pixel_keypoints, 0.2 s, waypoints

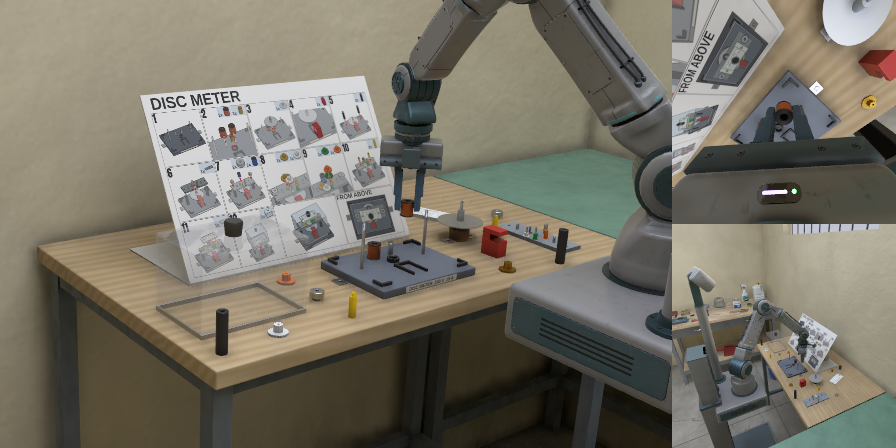R 131 -37 1844, -5 95 31, 100 7 -5, 24. Base. Camera 631, 5 -95 -31

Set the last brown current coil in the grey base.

R564387484548482485570484485 B500500500
